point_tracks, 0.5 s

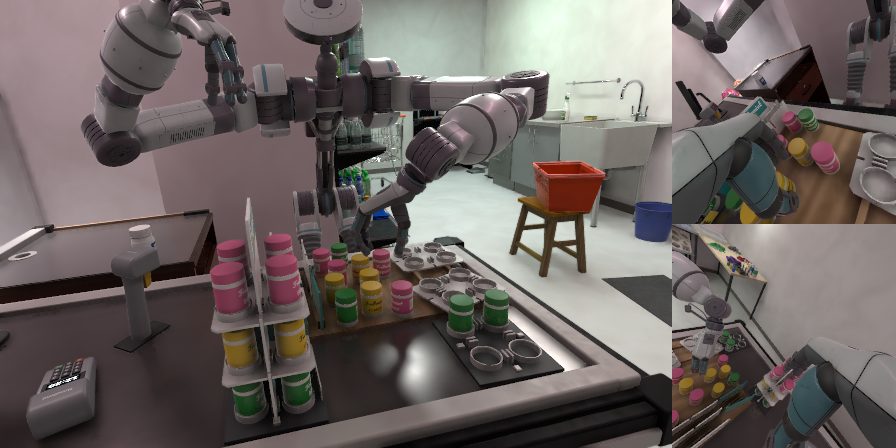R -225 -255 757, 7 95 32, 58 22 -78, 119, tips 21 -14 152, 30 130 154, 6 130 155. L 112 54 902, 7 94 32, 93 5 -36, 53, tips 21 -21 153, 30 -95 155, 5 -95 155. Camera 469, -7 -95 -31
0: (212.4, 28.9, 0.719)
1: (211.3, 96.8, 0.812)
2: (235.9, 93.6, 0.703)
3: (0.021, -0.014, 0.152)
4: (0.030, 0.130, 0.154)
5: (0.006, 0.130, 0.155)
10: (380.2, 197.0, 0.864)
11: (397.3, 246.7, 0.889)
12: (367.2, 244.6, 0.915)
13: (0.021, -0.021, 0.153)
14: (0.030, -0.095, 0.155)
15: (0.005, -0.095, 0.155)

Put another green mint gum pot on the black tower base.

0: (212.4, 29.0, 0.720)
1: (211.3, 97.0, 0.812)
2: (235.8, 93.8, 0.703)
10: (342.1, 188.5, 0.976)
11: (358.0, 233.2, 0.999)
12: (332.7, 231.1, 1.030)
15: (0.006, -0.095, 0.155)
